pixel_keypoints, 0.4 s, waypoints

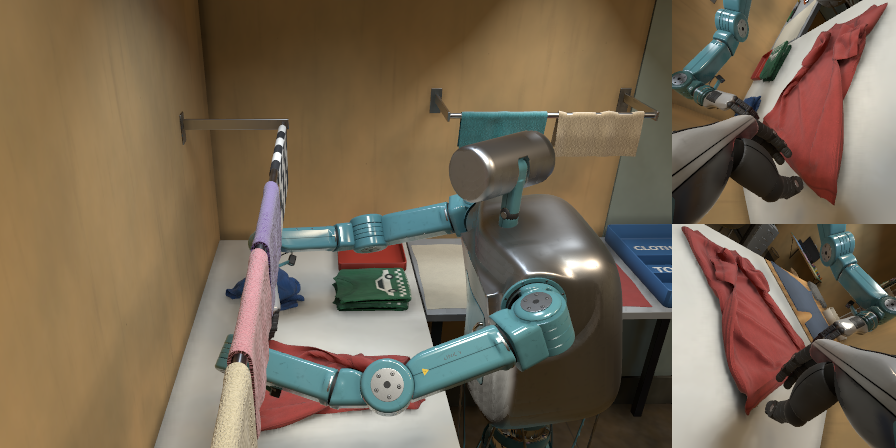R -177 265 1515, -19 90 40, 28 44 -86, 30, tips 15 24 124, 21 69 125, 4 69 125. L -179 371 1300, -20 85 48, -26 43 -87, 30, tips 15 -24 124, 21 -69 125, 4 -69 126. Base. Camera 986, 0 -89 -45

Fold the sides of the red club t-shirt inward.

R436607506428660504431675508t500501500i500500500m500499500 L424711500413783503420762498t500494499i500504499m500503499 B500500500
